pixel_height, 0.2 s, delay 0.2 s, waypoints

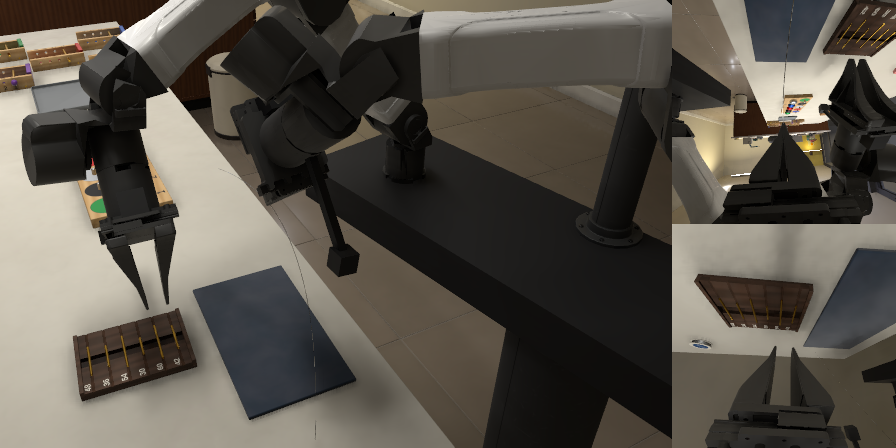R -213 470 559, 27 76 -59, 92 -2 39, 20. L -76 361 601, -46 61 64, -81 0 -58, 0. Camera 545, 0 55 84, 100 0 0

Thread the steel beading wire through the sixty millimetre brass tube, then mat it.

R152303069499499501500 L277182220497504498500
